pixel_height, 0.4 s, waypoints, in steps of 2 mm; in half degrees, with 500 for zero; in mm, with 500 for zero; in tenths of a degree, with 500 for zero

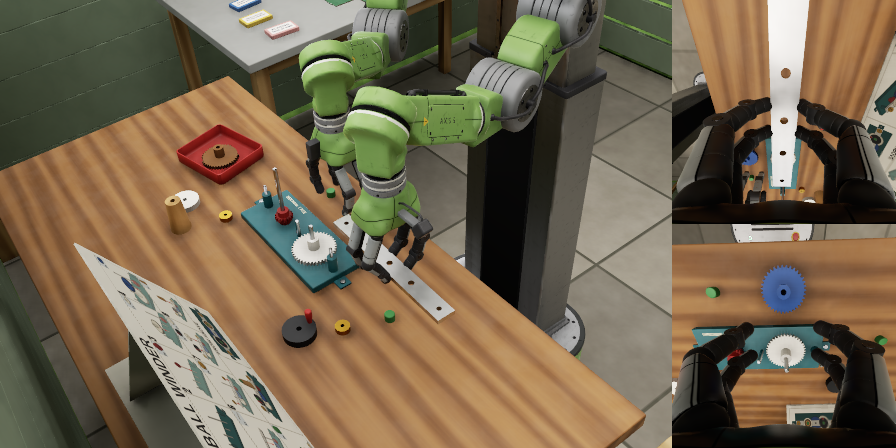R -73 822 995, 0 100 -1, 56 0 -83, 66, tips 18 -41 147, 18 41 147, -18 41 146, -18 -41 146. L 3 765 758, 0 100 0, -83 0 -56, 23, tips 17 20 146, 18 -19 146, -18 -20 146, -18 20 146. Base. Camera 1780, -7 67 74, 100 10 0

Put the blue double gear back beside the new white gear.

R363200457501501499501t500500500i500501500m500501500r500499500 L388261508500500500485t500475488i501535481m501536480r501463479 B500500500
